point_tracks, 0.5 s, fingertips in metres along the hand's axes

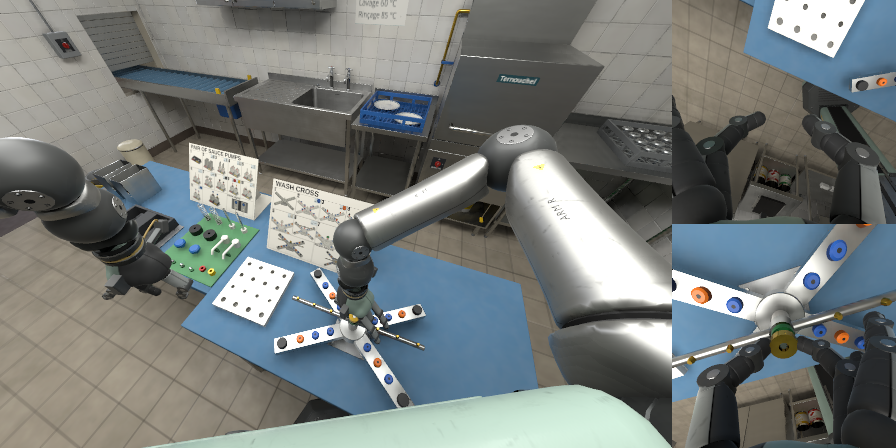R 51 254 620, 5 71 70, 83 36 -42, 22, tips 0 -21 145, 23 84 143, 0 19 146, -23 80 144. L -355 143 474, -9 67 74, 99 11 2, 38, tips 0 29 145, 23 -102 129, 0 -27 146, -23 -102 130. Base. Head -7 47. Camera 780, 0 -68 -73
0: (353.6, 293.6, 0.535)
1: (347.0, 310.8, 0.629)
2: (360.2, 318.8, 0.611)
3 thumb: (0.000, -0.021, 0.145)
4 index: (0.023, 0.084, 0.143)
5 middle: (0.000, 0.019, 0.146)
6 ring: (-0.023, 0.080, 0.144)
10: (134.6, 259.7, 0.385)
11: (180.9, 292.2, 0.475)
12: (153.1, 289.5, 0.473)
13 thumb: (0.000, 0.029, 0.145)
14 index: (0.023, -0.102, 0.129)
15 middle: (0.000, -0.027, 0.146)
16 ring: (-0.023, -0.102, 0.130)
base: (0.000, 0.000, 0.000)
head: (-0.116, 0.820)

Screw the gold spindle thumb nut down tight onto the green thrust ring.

0: (356.5, 292.6, 0.537)
1: (354.0, 310.4, 0.628)
2: (353.0, 319.9, 0.609)
3 thumb: (0.000, -0.006, 0.140)
4 index: (0.023, 0.080, 0.144)
5 middle: (0.000, -0.003, 0.137)
6 ring: (-0.023, 0.078, 0.145)
10: (134.6, 259.8, 0.385)
11: (180.9, 292.3, 0.475)
12: (153.0, 289.6, 0.473)
16 ring: (-0.023, -0.103, 0.129)
